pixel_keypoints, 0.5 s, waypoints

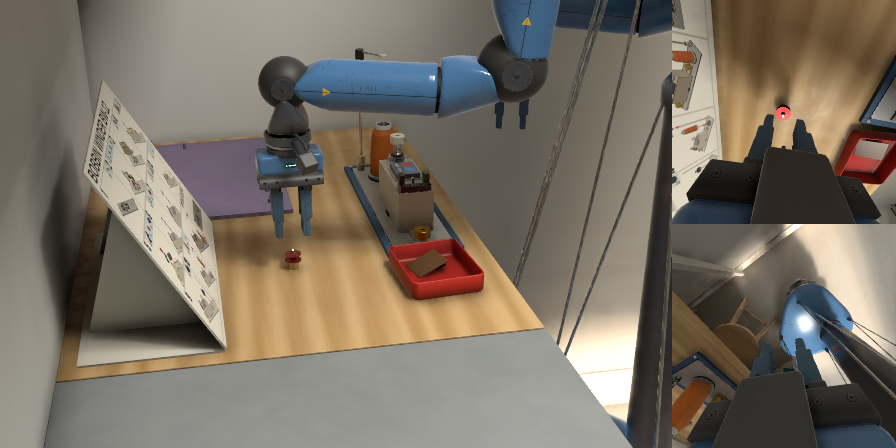R 332 -196 1813, 3 91 41, 98 5 -18, 33. L -66 4 1443, 3 91 41, 98 -10 14, 30. Base. Camera 1480, -3 -91 -41

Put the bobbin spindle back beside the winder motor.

R675253500 L452421509470529508441532509 B500500500
